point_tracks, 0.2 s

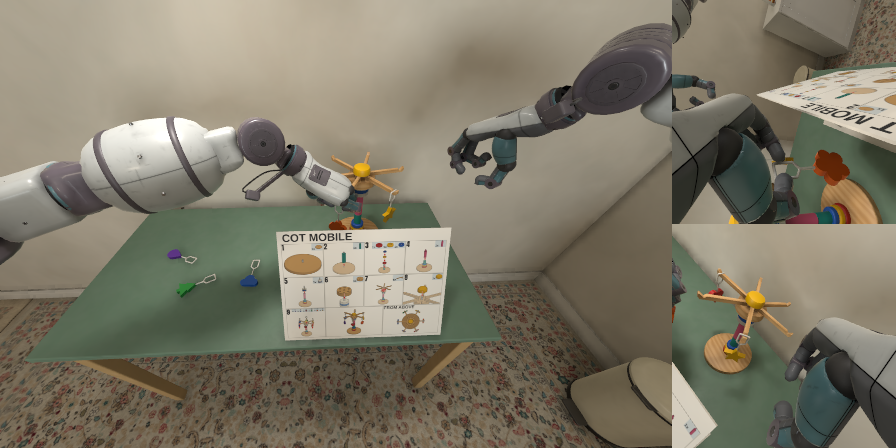R 306 -105 515, 0 73 69, -43 -62 66, 17, tips 24 32 133, 26 84 135, 9 54 93. L 12 -48 588, 26 26 93, -91 -27 33, 8, tips 25 -36 133, 26 -76 136, 9 -54 85. Base. Head -2 43. Camera 642, 0 -73 -69
0: (494.1, 123.5, 0.432)
1: (475.0, 181.4, 0.503)
2: (462.0, 173.6, 0.527)
3: (0.024, 0.032, 0.133)
4: (0.026, 0.084, 0.135)
5: (0.009, 0.054, 0.093)
10: (326.1, 185.7, 0.476)
11: (334.7, 203.3, 0.592)
12: (344.6, 205.9, 0.583)
13: (0.025, -0.036, 0.133)
14: (0.026, -0.076, 0.136)
15: (0.009, -0.054, 0.085)
base: (0.000, 0.000, 0.000)
head: (-0.042, 0.756)

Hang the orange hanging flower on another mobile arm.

0: (494.1, 123.5, 0.432)
1: (475.1, 181.4, 0.503)
2: (462.0, 173.5, 0.527)
10: (329.7, 184.1, 0.484)
11: (339.1, 199.8, 0.600)
12: (346.0, 201.5, 0.594)
13: (0.024, -0.039, 0.132)
14: (0.026, -0.073, 0.134)
